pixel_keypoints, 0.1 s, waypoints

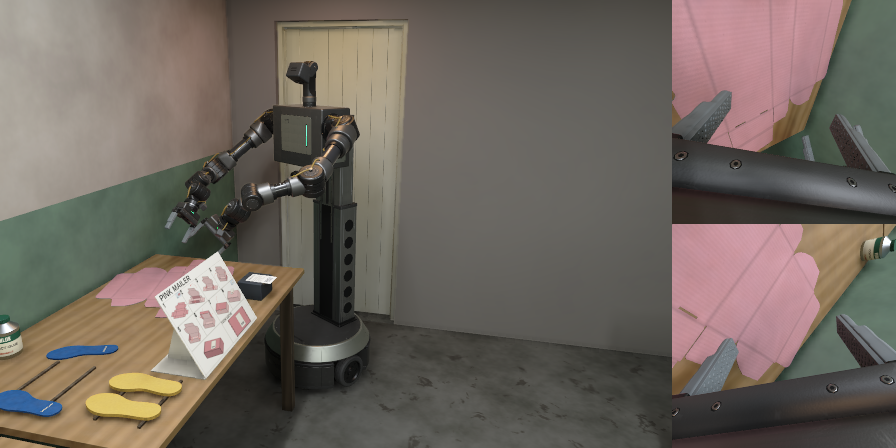R -661 39 2083, -34 85 -40, -33 -51 -80, 110. L -510 80 1947, -70 63 35, -68 -73 -4, 110. Base. Camera 816, 1 -96 -28

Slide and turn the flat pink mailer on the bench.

R355487504351534504333512505 L389512505358522505381558505 B500500500
